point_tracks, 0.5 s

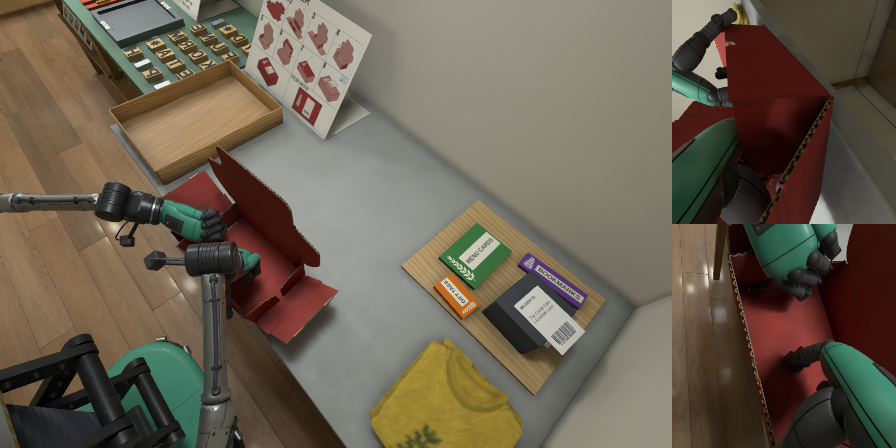R -212 140 722, -5 78 62, -1 -62 78, 96, tips 15 -11 123, 24 106 124, 6 105 125, -10 41 66, -22 39 60. L -263 -7 806, 59 -20 78, -69 -63 36, 0, tips 17 -36 107, 19 -50 109, 6 -45 62, -10 -43 56, -22 -42 51. Base. Camera 734, 4 -52 -85
0: (225.9, 247.3, 0.648)
1: (228.1, 312.0, 0.677)
2: (240.2, 269.2, 0.768)
3: (0.015, -0.011, 0.123)
4: (0.024, 0.106, 0.124)
5: (0.006, 0.105, 0.125)
6: (-0.010, 0.041, 0.066)
7: (-0.022, 0.039, 0.060)
10: (174.6, 231.7, 0.713)
11: (221.0, 217.6, 0.810)
12: (225.9, 222.9, 0.803)
13: (0.017, -0.036, 0.107)
14: (0.019, -0.050, 0.109)
15: (0.006, -0.045, 0.062)
16: (-0.010, -0.043, 0.056)
17: (-0.022, -0.042, 0.051)
base: (0.000, 0.000, 0.000)

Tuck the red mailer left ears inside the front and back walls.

0: (230.2, 250.4, 0.666)
1: (230.1, 315.2, 0.686)
2: (242.1, 275.1, 0.782)
4: (0.023, 0.106, 0.124)
5: (0.006, 0.124, 0.122)
6: (-0.010, 0.041, 0.065)
7: (-0.021, 0.039, 0.059)
10: (174.1, 234.6, 0.721)
11: (220.9, 217.2, 0.813)
12: (225.9, 222.7, 0.805)
13: (0.020, -0.057, 0.094)
14: (0.024, -0.030, 0.090)
17: (-0.021, -0.041, 0.052)
